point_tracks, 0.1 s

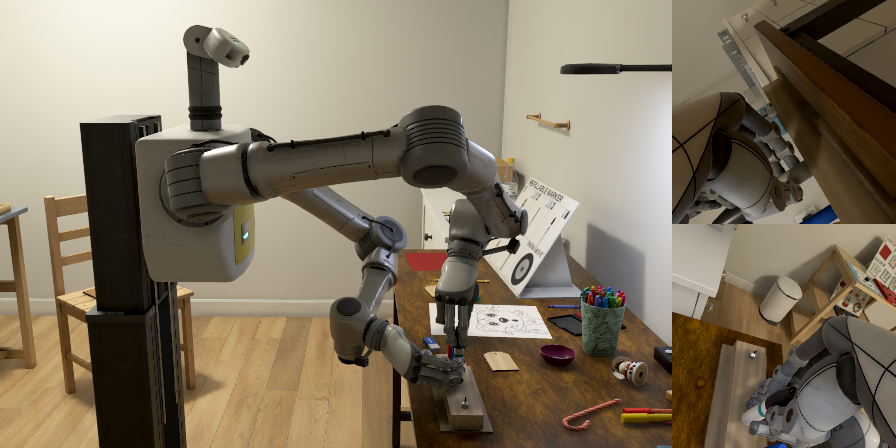R 232 213 1247, 1 97 23, -45 21 -87, 12, tips 16 33 134, 26 60 135, 7 63 136, -11 46 60. L 226 279 1258, 98 18 9, -3 -32 95, 12, tips 15 -32 134, 25 -61 135, 6 -59 135, -11 -57 131. Base. Camera 622, -1 -97 -23
0: (461.3, 275.4, 1.220)
1: (461.3, 333.5, 1.261)
2: (456.3, 339.6, 1.233)
3: (0.016, 0.033, 0.134)
4: (0.026, 0.060, 0.135)
5: (0.007, 0.063, 0.136)
6: (-0.011, 0.046, 0.060)
10: (392.8, 360.5, 1.247)
11: (452.8, 366.2, 1.273)
12: (456.1, 375.1, 1.243)
13: (0.015, -0.032, 0.134)
14: (0.025, -0.061, 0.135)
15: (0.006, -0.059, 0.135)
16: (-0.011, -0.057, 0.131)
base: (0.000, 0.000, 0.000)

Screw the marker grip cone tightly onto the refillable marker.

0: (461.2, 276.1, 1.218)
1: (462.1, 335.4, 1.253)
2: (455.4, 338.5, 1.240)
3: (0.017, 0.047, 0.130)
4: (0.025, 0.054, 0.133)
5: (0.006, 0.055, 0.132)
6: (-0.011, 0.046, 0.061)
10: (392.7, 360.6, 1.246)
11: (453.4, 367.9, 1.267)
12: (455.5, 373.5, 1.248)
13: (0.014, -0.072, 0.116)
14: (0.022, -0.042, 0.127)
15: (0.006, -0.051, 0.131)
16: (-0.011, -0.051, 0.128)
